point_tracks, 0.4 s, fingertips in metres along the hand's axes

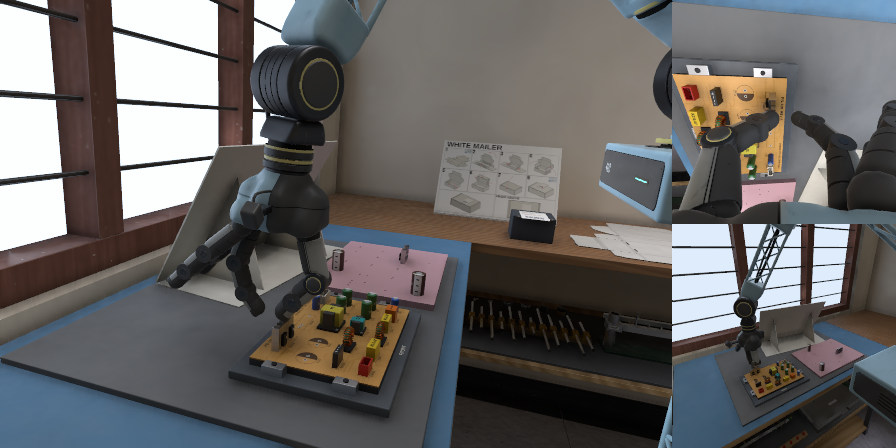R -83 103 584, -14 96 25, -94 -21 26, 15, tips 0 -19 173, 30 124 157, 0 20 178, -30 125 157. Base. Camera 330, 6 -97 -23
0: (281.2, 213.4, 0.554)
1: (283.3, 305.6, 0.580)
2: (258.9, 298.8, 0.589)
3 thumb: (0.000, -0.019, 0.173)
4 index: (0.030, 0.124, 0.157)
5 middle: (0.000, 0.020, 0.178)
6 ring: (-0.030, 0.125, 0.157)
base: (0.000, 0.000, 0.000)

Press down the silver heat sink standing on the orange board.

0: (280.6, 215.5, 0.556)
1: (284.7, 308.2, 0.581)
2: (254.3, 299.2, 0.592)
3 thumb: (0.000, -0.028, 0.179)
4 index: (0.030, 0.124, 0.158)
6 ring: (-0.030, 0.124, 0.157)
